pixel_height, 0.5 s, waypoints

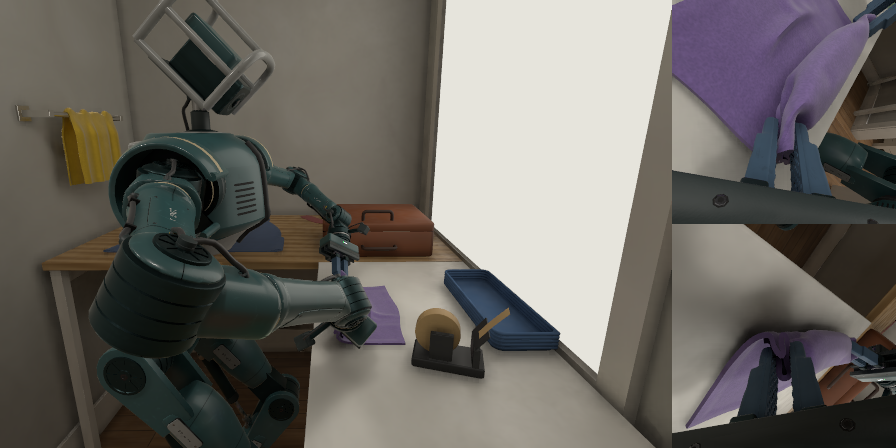R 16 381 669, 0 64 77, -75 -51 42, 12. L 12 383 908, 2 64 -77, -75 -50 -44, 12. Base. Camera 415, 0 24 97, 100 0 0

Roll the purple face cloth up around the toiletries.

R354324034500572585499 L348280033498428585499 B500500500
